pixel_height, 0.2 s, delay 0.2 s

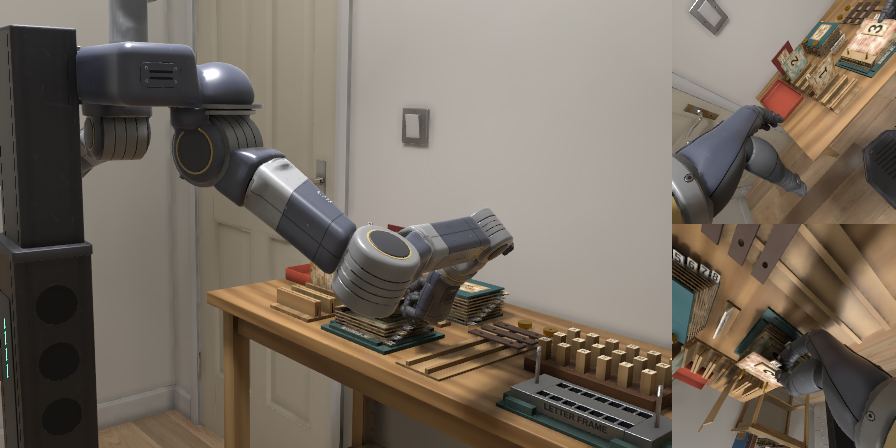R 133 367 1299, -64 17 75, 11 98 -14, 0, tips 16 42 123, 24 54 125, 9 54 125, -9 35 65, -21 39 52. L -266 184 1585, -10 99 -7, -92 -12 -37, 96, tips 15 12 123, 21 -106 124, 4 -106 125, -13 -107 122, -28 -104 102. Base. Camera 443, 0 18 98, 100 -2 0

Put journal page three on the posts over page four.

R404297076494500495505t500496500i500504500m500504500r500500500l500500500 L210175259 B500500500
